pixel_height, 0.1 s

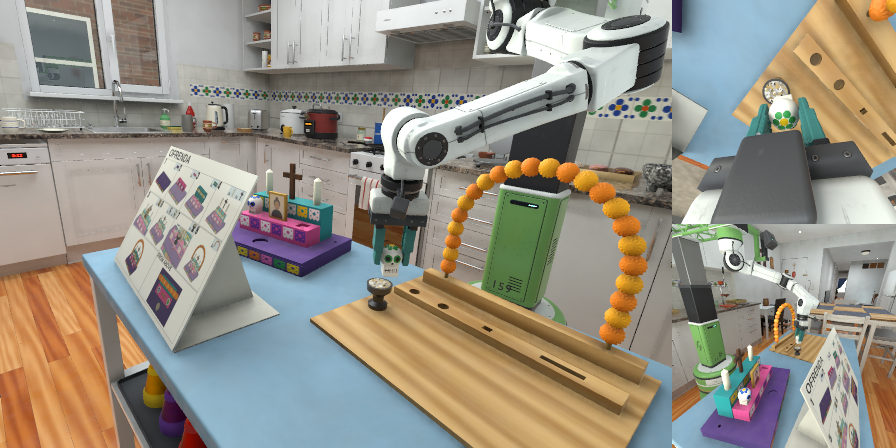R 115 255 622, 0 99 13, 100 0 2, 41. Base. Camera 375, 2 30 95, 100 -6 0

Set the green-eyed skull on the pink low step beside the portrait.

R372243125500511500490 B500500500
